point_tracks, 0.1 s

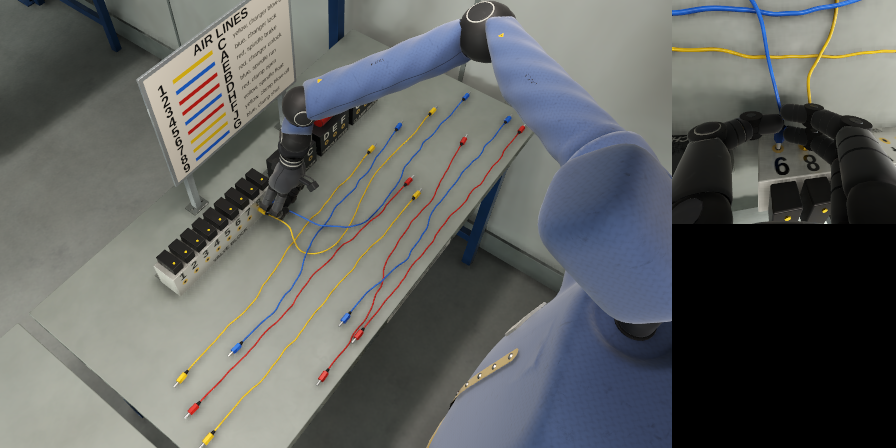R -146 -41 1641, -19 63 75, -56 56 -61, 0, tips 0 -13 158, 15 5 159, -15 10 160. Base. Camera 2230, 0 -56 -83
0: (286.7, 177.0, 1.551)
1: (283.1, 205.7, 1.647)
2: (278.6, 209.7, 1.635)
3: (0.000, -0.013, 0.158)
4: (0.015, 0.005, 0.159)
5: (-0.015, 0.010, 0.160)
base: (0.000, 0.000, 0.000)

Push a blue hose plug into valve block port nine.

0: (285.2, 176.4, 1.552)
1: (281.6, 205.1, 1.649)
2: (277.1, 209.1, 1.636)
3: (0.000, -0.009, 0.156)
4: (0.015, 0.002, 0.158)
5: (-0.015, 0.006, 0.158)
